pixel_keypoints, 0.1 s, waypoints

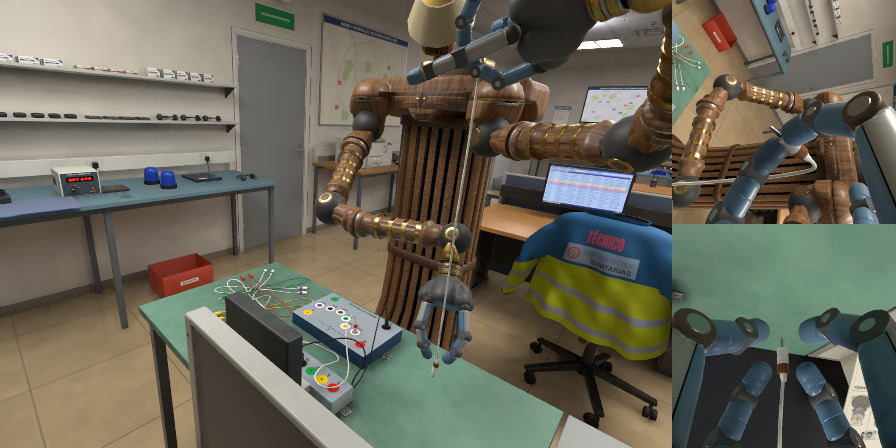R 235 299 803, -24 93 -28, 51 -13 -85, 42, tips 0 -31 179, 31 0 178, 0 31 179, -30 0 179. L 199 -276 547, -55 -8 83, -43 -83 -36, 3, tips 0 11 162, 116 0 176, -2 -12 162, -116 0 177. Base. Camera 661, 5 -95 -30

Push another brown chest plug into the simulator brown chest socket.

R608624461591701455608709463t500505500i496500500m500495500r505500500 L703191501622229502626248499t500485488i501500500m501524480r500500500 B500500500
